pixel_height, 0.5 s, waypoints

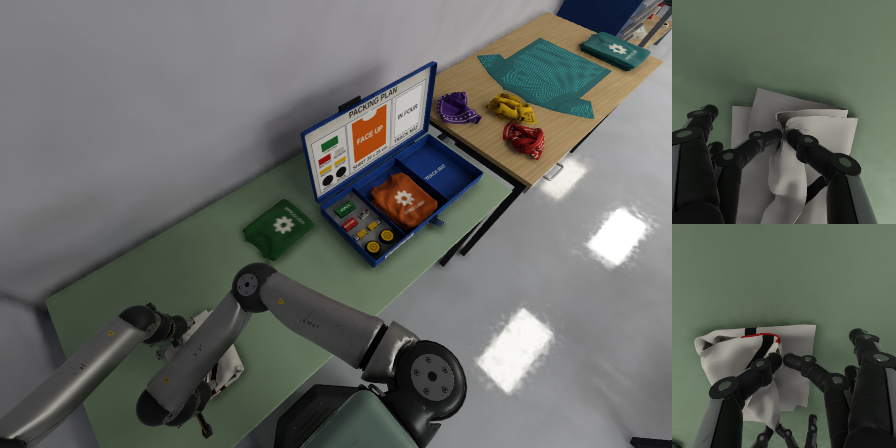R -352 987 33, -16 98 11, -75 -4 -66, 0, tips 0 -11 144, 23 78 145, 0 6 144, -23 78 145. L -457 991 202, -15 98 15, 75 2 66, 3, tips 0 12 143, 23 -78 145, 0 -9 145, -23 -78 145. Base. Camera 1053, 2 85 52, 100 -3 0

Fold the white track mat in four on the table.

R195398048500500501500t500507497i500500500m500493497r500500500 L177335044500500500497t500486494m500520490r500500500 B500500500
